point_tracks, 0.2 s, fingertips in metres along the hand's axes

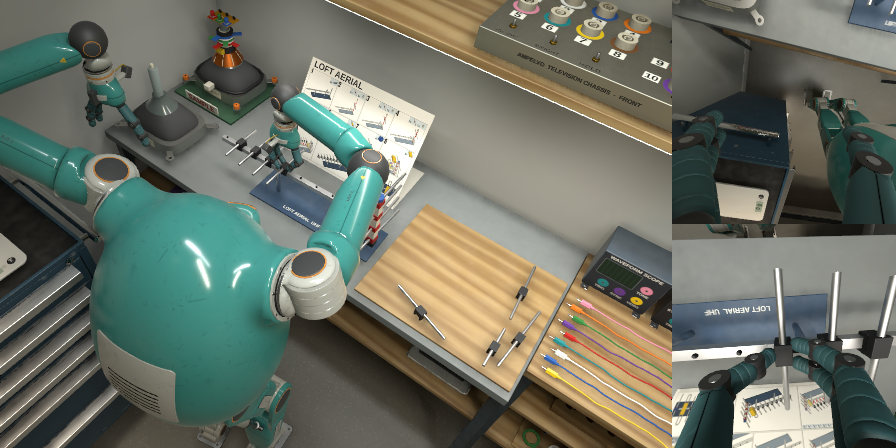R -142 -166 1457, -8 61 79, -81 -50 30, 15, tips 0 -17 145, 12 15 146, -12 16 146. L -508 -222 1222, -6 62 78, 89 39 -24, 126, tips 0 75 145, 12 -74 147, -12 -74 147. Base. Camera 1186, 6 -62 -78
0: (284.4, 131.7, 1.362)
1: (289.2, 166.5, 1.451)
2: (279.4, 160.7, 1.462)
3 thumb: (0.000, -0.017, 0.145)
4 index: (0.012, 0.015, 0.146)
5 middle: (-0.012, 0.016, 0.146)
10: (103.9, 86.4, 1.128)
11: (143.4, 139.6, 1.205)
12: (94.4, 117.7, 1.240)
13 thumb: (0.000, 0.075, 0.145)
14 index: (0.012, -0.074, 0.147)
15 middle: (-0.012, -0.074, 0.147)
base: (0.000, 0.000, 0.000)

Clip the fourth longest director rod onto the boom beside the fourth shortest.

0: (284.4, 133.0, 1.364)
1: (287.1, 166.6, 1.456)
2: (281.4, 163.2, 1.462)
3 thumb: (0.000, 0.008, 0.132)
4 index: (0.012, -0.006, 0.136)
5 middle: (-0.012, -0.004, 0.137)
10: (104.0, 86.3, 1.129)
11: (143.5, 139.5, 1.205)
12: (94.5, 117.7, 1.240)
